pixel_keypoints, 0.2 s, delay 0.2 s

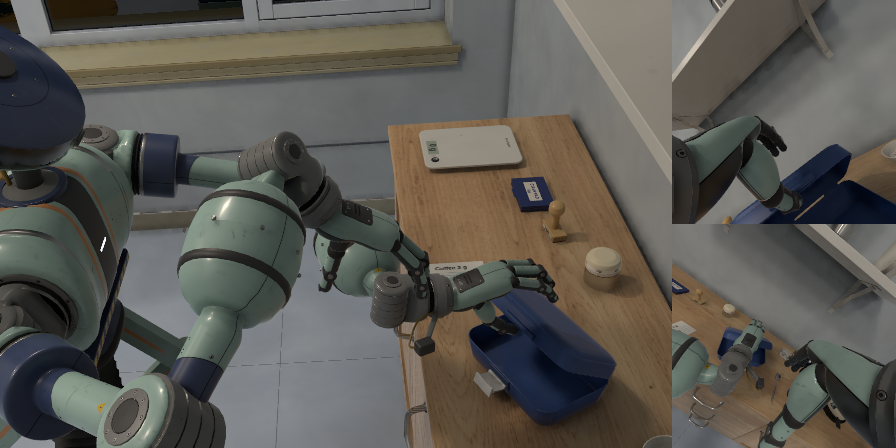R 45 72 1013, 6 80 59, 100 -6 -2, 96, tips 15 -12 123, 21 106 124, 4 106 125, -13 107 122. L 291 132 1201, 74 44 50, -64 70 32, 64, tips 14 -8 125, 21 -86 126, 4 -86 125, -12 -87 122. Camera 994, -6 -80 -59

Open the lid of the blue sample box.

R531468500 L668525504702609496742563490t500499500i500500500m500500500r500500500
